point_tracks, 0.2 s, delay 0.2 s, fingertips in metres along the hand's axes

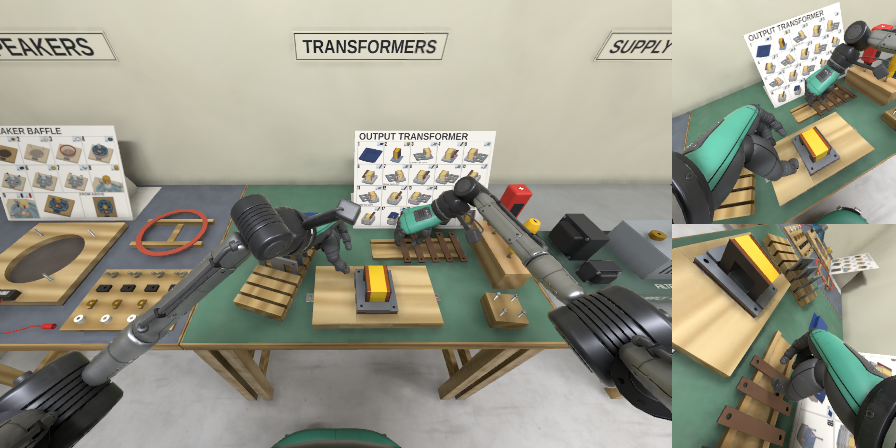R 202 55 710, 0 58 81, -100 2 -1, 13, tips 15 27 124, 15 67 125, 6 43 75, -10 40 66, -22 39 60. L 19 61 483, 42 69 59, -12 69 -71, 26, tips 15 -18 125, 15 -75 126, 6 -43 74, -10 -40 66, -22 -39 60. Base. Head 0 42. Camera 584, 0 -72 -70
0: (417.1, 217.1, 0.612)
1: (411.8, 242.4, 0.710)
2: (400.1, 242.6, 0.709)
3 thumb: (0.015, 0.027, 0.124)
4 index: (0.015, 0.067, 0.125)
5 middle: (0.006, 0.043, 0.075)
6 ring: (-0.010, 0.040, 0.066)
7 little: (-0.022, 0.039, 0.060)
10: (316.0, 210.4, 0.412)
11: (343.9, 264.3, 0.467)
12: (346.1, 245.7, 0.500)
13 thumb: (0.015, -0.018, 0.125)
14 index: (0.015, -0.075, 0.126)
15 middle: (0.006, -0.043, 0.074)
16 ring: (-0.010, -0.040, 0.066)
17 little: (-0.022, -0.039, 0.060)
base: (0.000, 0.000, 0.000)
head: (-0.003, 0.733)

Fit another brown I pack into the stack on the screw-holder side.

0: (416.7, 219.4, 0.617)
1: (411.1, 244.1, 0.715)
2: (399.7, 244.3, 0.715)
3 thumb: (0.015, 0.027, 0.125)
7 little: (-0.021, 0.039, 0.060)
10: (316.1, 210.4, 0.412)
11: (343.9, 264.3, 0.467)
12: (346.1, 245.8, 0.500)
17 little: (-0.021, -0.039, 0.060)
